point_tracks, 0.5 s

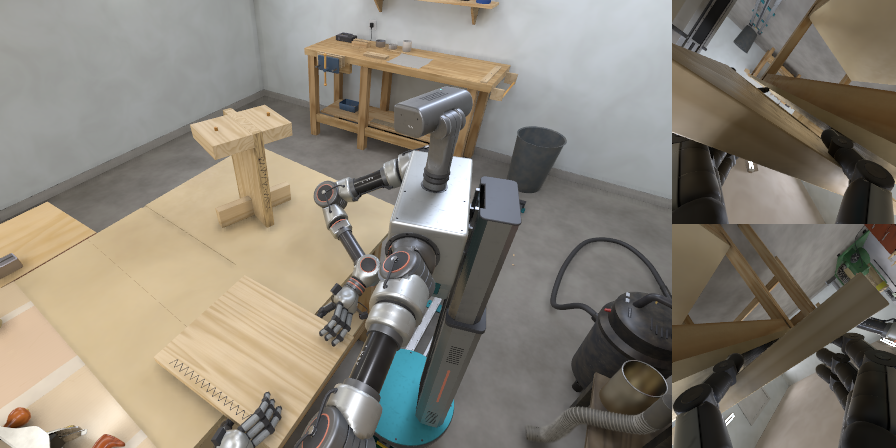R -41 311 1111, -62 74 -28, 47 6 -88, 85, tips 0 -57 145, 23 56 146, 0 45 147, -23 45 147. L -201 455 938, 29 -40 87, -84 33 43, 85, tips 0 53 144, 23 -57 145, 0 -50 147, -23 -50 147. Base. Camera 996, 0 -77 -64
0: (345.9, 296.8, 1.144)
1: (313.4, 323.9, 1.157)
2: (329.1, 334.9, 1.065)
3: (0.000, -0.057, 0.145)
4: (0.023, 0.056, 0.146)
5: (0.000, 0.045, 0.147)
6: (-0.023, 0.045, 0.147)
10: (227.7, 451.7, 0.833)
11: (238.0, 409.5, 0.961)
12: (270.0, 404.3, 0.916)
13: (0.000, 0.053, 0.144)
14: (0.023, -0.057, 0.145)
15: (0.000, -0.050, 0.147)
16: (-0.023, -0.050, 0.147)
base: (0.000, 0.000, 0.000)

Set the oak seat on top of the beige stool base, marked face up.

0: (343.6, 290.7, 1.127)
1: (310.8, 317.9, 1.136)
2: (325.6, 328.9, 1.055)
3: (0.000, -0.046, 0.145)
4: (0.023, 0.047, 0.147)
5: (0.000, 0.047, 0.147)
6: (-0.023, 0.047, 0.147)
10: (222.6, 444.2, 0.818)
11: (236.0, 402.1, 0.940)
12: (262.3, 398.4, 0.908)
13: (0.000, 0.039, 0.144)
14: (0.023, -0.045, 0.147)
15: (0.000, -0.046, 0.147)
16: (-0.023, -0.046, 0.147)
